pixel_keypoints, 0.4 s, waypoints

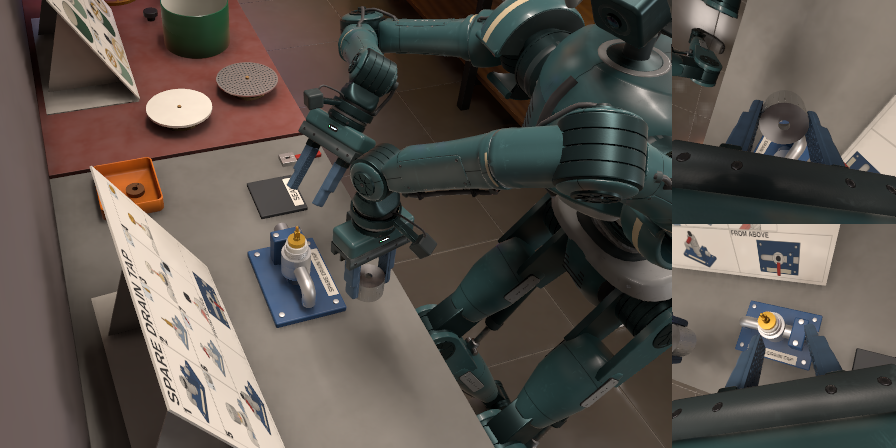R -45 -54 1186, -49 86 17, -73 -50 47, 46. L 48 85 1109, -4 73 68, -82 36 -44, 48. Base. Camera 1715, 6 -73 -68

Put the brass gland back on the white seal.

R512320569485424570461391575 L491410506471513507503493503 B500499500
